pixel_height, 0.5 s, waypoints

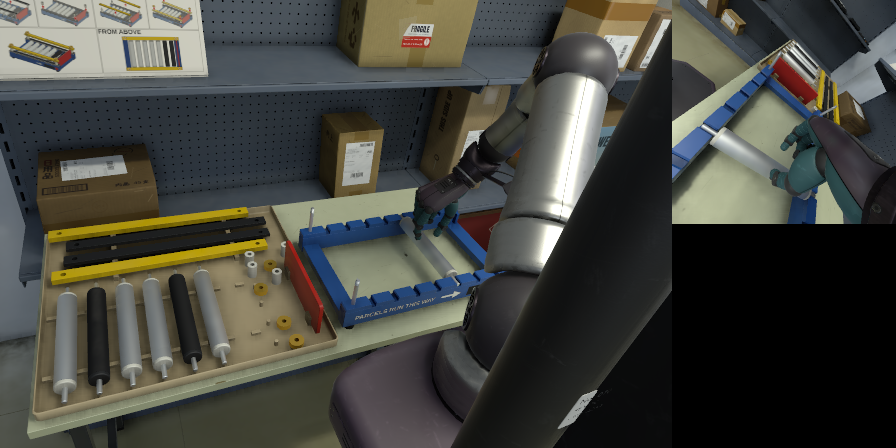R 283 614 831, -2 100 4, -92 0 -39, 19, tips 16 23 124, 15 71 126, 6 43 72, -10 40 62, -22 40 56. Base. Camera 710, 8 59 80, 99 -13 0

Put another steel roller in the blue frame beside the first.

R347245110498500499499t500500500i500500500m500500503r500500503l501499503
